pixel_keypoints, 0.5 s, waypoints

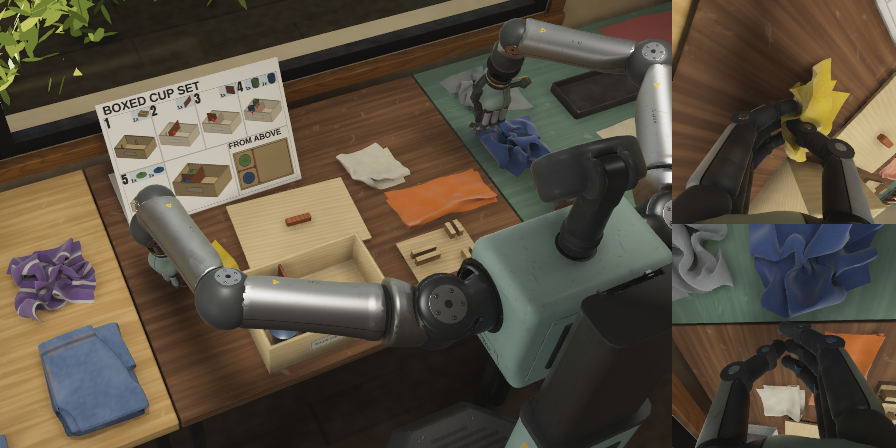R 353 -253 2078, -11 52 85, 42 80 -43, 0, tips 0 -7 145, 23 3 146, 0 7 148, -23 2 146. L -324 100 1824, 11 40 91, 56 -78 28, 0, tips 0 12 144, 23 5 144, 0 -6 148, -23 -2 145. Base. Camera 1554, 5 -62 -78

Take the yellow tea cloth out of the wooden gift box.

R656296500641340500645349500t500503499i500500500m500496499r500500500 L324556498343580498338591498t500491496i500500500m500509496r500501500 B500500500
